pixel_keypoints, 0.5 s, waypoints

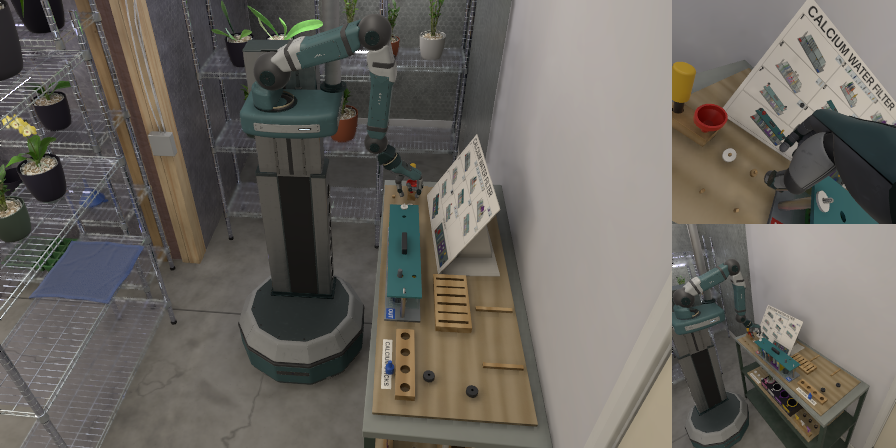R 254 -104 1890, 5 78 62, 98 8 -18, 21, tips 15 22 124, 15 72 125, 6 43 74. Base. Camera 1236, -3 -77 -63

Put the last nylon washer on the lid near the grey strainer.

R574424544566465542580465543t500500500i499499500m500500500 B500500500
